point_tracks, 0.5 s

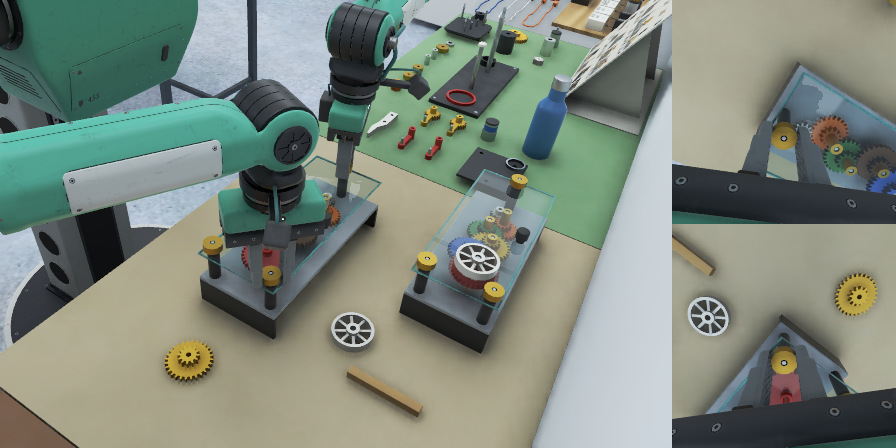R -79 60 683, -9 76 65, -95 14 -28, 24. L 14 -93 871, -9 75 66, -19 63 -75, 24. Base. Camera 605, 9 -75 -65
0: (271.3, 195.1, 0.605)
1: (287.5, 269.5, 0.689)
2: (252.2, 275.3, 0.677)
10: (352.1, 94.3, 0.792)
11: (341.2, 171.6, 0.854)
12: (346.3, 155.9, 0.887)
base: (0.000, 0.000, 0.000)

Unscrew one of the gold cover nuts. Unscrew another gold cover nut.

0: (270.5, 195.1, 0.605)
1: (272.1, 265.9, 0.691)
2: (267.7, 277.4, 0.676)
10: (352.2, 94.1, 0.792)
11: (348.7, 166.8, 0.865)
12: (339.1, 161.1, 0.874)
base: (0.000, 0.000, 0.001)
